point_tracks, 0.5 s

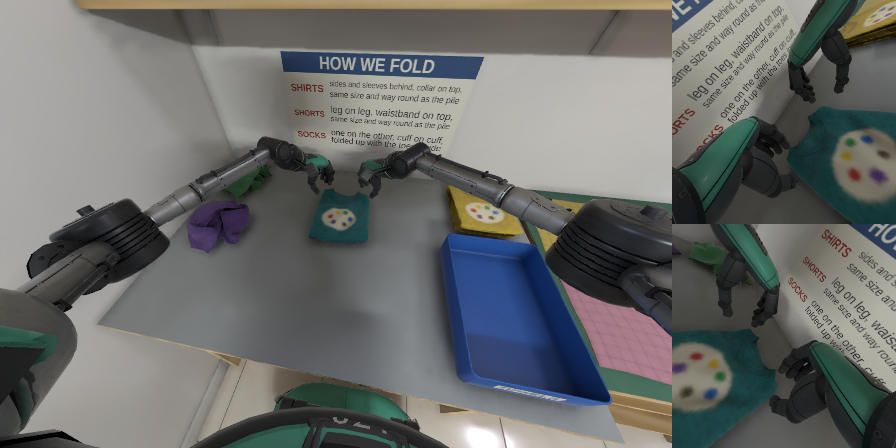R 99 -109 699, -5 55 83, -43 -76 48, 36, tips 15 22 124, 21 72 125, 4 72 125, -12 73 122, -27 75 109. L -43 -122 713, 11 58 81, -66 65 -37, 36, tips 15 -22 125, 21 -72 125, 4 -72 125, -12 -73 122, -28 -75 109. Base. Head 9 43. Camera 544, -1 -66 -75
0: (374.2, 157.4, 0.600)
1: (371.3, 194.2, 0.686)
2: (362.5, 182.0, 0.713)
3: (0.015, 0.022, 0.124)
4: (0.021, 0.072, 0.125)
5: (0.004, 0.072, 0.125)
6: (-0.012, 0.073, 0.122)
7: (-0.027, 0.075, 0.109)
10: (314.7, 153.3, 0.616)
11: (315.5, 189.8, 0.703)
12: (327.5, 179.5, 0.724)
13: (0.015, -0.022, 0.125)
14: (0.021, -0.072, 0.125)
15: (0.004, -0.072, 0.125)
16: (-0.012, -0.073, 0.122)
17: (-0.028, -0.075, 0.109)
base: (0.000, 0.000, 0.000)
head: (0.151, 0.751)

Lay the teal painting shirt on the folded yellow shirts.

0: (374.4, 162.6, 0.576)
1: (372.3, 201.0, 0.660)
2: (362.0, 186.9, 0.691)
3: (0.015, 0.019, 0.124)
4: (0.021, 0.075, 0.125)
5: (0.004, 0.075, 0.125)
6: (-0.012, 0.076, 0.122)
7: (-0.027, 0.078, 0.109)
10: (311.9, 158.0, 0.594)
11: (312.1, 195.8, 0.679)
12: (325.9, 184.2, 0.702)
13: (0.015, -0.019, 0.125)
14: (0.021, -0.075, 0.125)
15: (0.004, -0.075, 0.125)
16: (-0.012, -0.076, 0.122)
17: (-0.028, -0.078, 0.109)
head: (0.149, 0.750)
